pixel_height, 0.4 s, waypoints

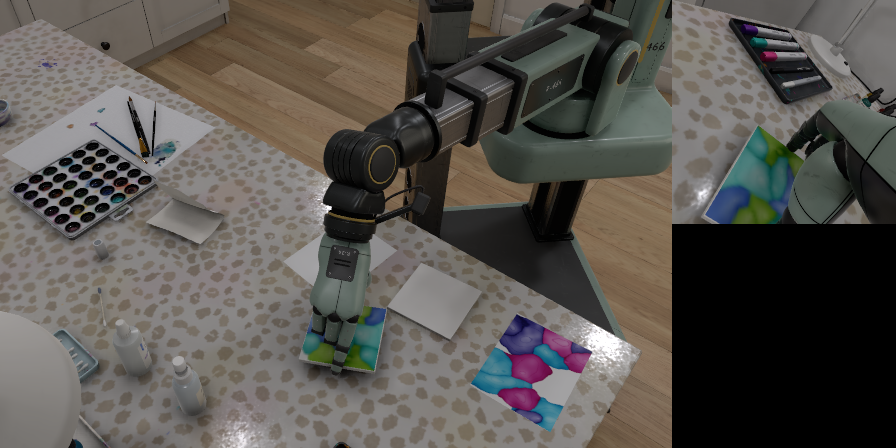R -1 681 476, -7 100 0, -21 -1 -98, 67, tips 15 -11 123, 16 99 125, 6 44 74, -10 41 66. Camera 711, -1 71 71, 100 2 0

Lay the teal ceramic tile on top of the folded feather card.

R297289032500515501485t499506501i499489502m500500500r500500500
